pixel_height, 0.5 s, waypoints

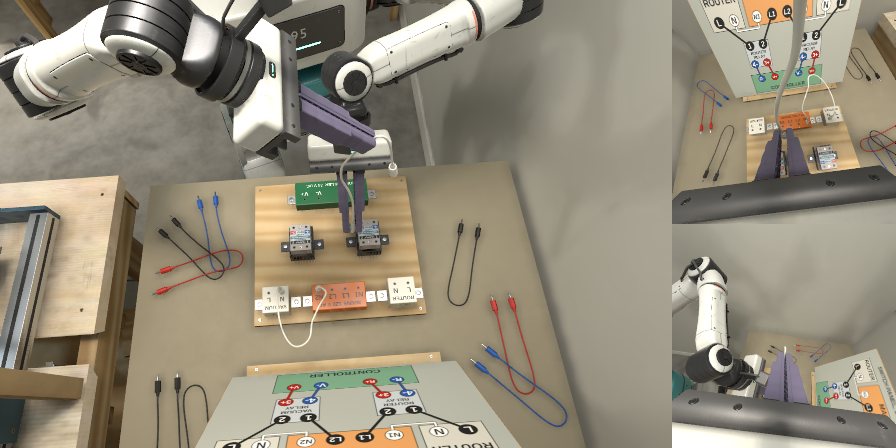R 23 436 305, 70 71 5, 8 0 -100, 2. L 14 698 309, 4 86 -51, -100 0 -7, 10. Base. Camera 930, -2 91 40, 100 2 0

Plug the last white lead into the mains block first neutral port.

R367215374500500499498 L358269146496499500490 B500500500
